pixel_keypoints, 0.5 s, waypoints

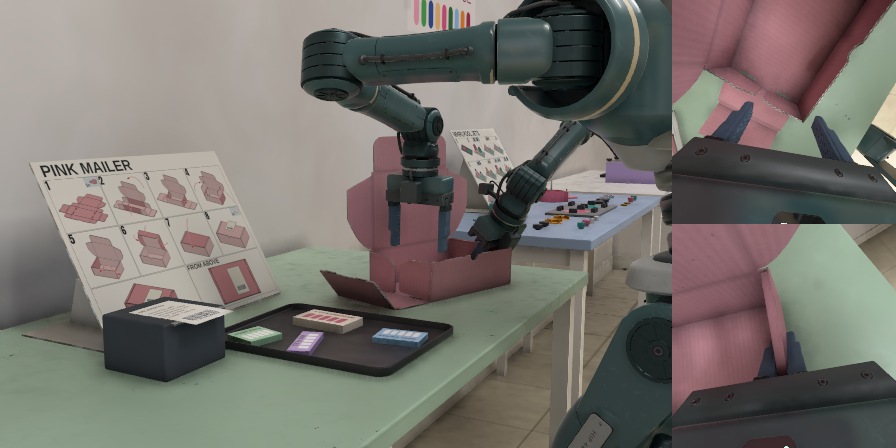R 285 83 1560, -36 75 55, 76 -11 64, 9. L 147 32 1363, 0 98 20, 85 11 -52, 83. Base. Camera 326, -1 -99 -14

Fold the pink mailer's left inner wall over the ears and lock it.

R667504499636569503642566499 L541418479566513505544517471 B500500500
